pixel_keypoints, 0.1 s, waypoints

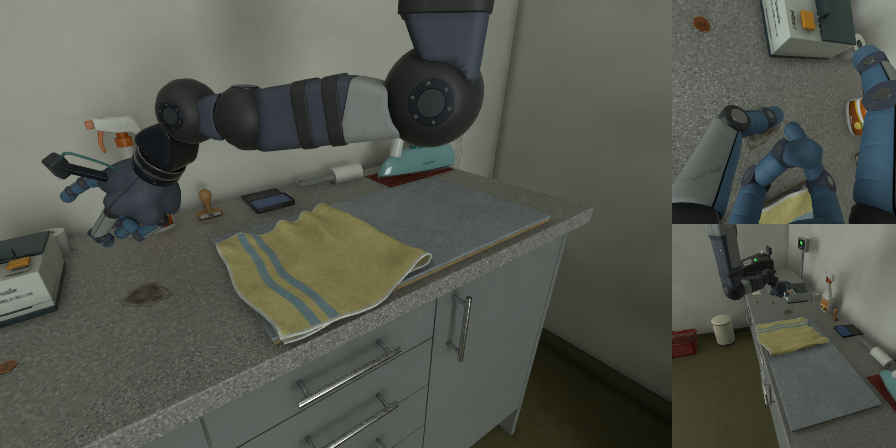R -332 17 520, -65 58 49, 26 -44 86, 7, tips 0 -12 147, 86 0 147, 0 12 147, 21 0 94. Base. Camera 1267, -5 -90 -43

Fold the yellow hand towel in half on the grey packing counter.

R311439500272523496289508504t500500500i500500500m500507500r500500501 B500501500
